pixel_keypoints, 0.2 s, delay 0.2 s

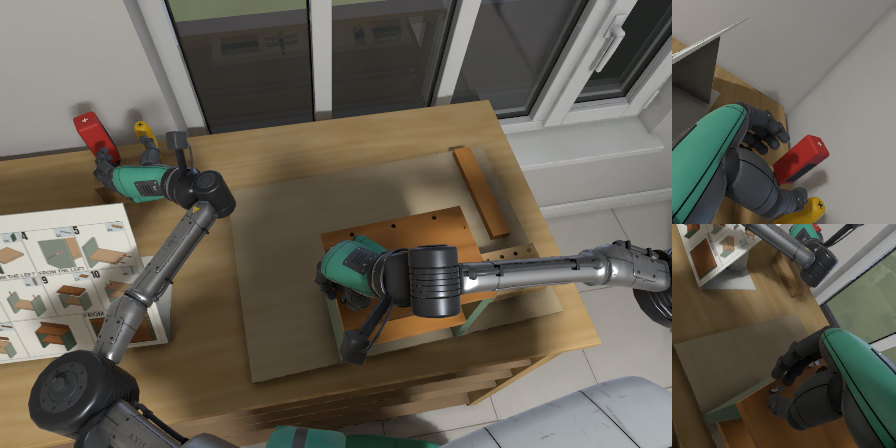R 11 104 664, -1 51 86, -74 -58 34, 16, tips 15 32 124, 24 62 126, 6 62 125, -9 40 66, -21 39 59. L -376 -135 822, -46 -62 64, 88 -40 24, 54, tips 15 -12 124, 21 -81 126, 4 -82 126, -13 -82 122, -28 -84 110. Base. Camera 880, 1 -50 -87

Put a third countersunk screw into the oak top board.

R543522463546596467523569470t500500500i500500500m500500500r500500499l500500499 L302443500309376499272396501t500500500i500500500m500500500r500500500 B500500500
